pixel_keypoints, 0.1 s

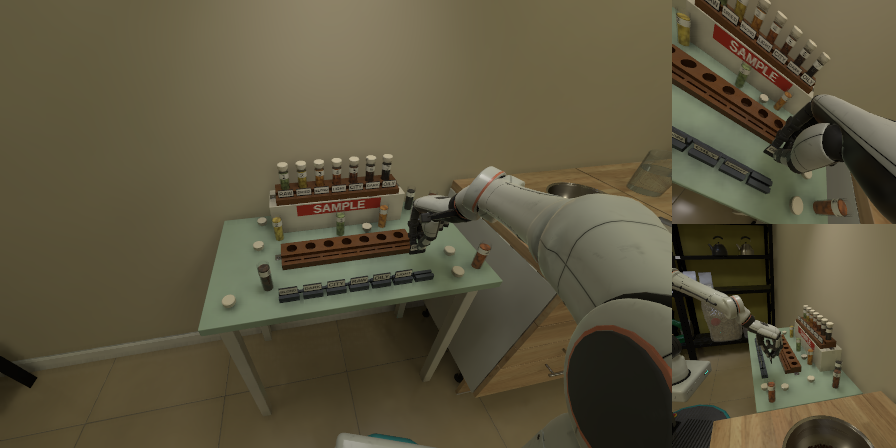R 239 52 746, -2 74 67, -18 -66 73, 0, tips 21 57 177, 34 76 178, 8 77 178, -14 58 84, -30 58 76. Base. Head 7 38. Camera 614, 0 -78 -62

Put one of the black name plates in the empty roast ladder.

R573467518566519518563512517t502520493i497489496m499490495r499501497l500501498 B500500500
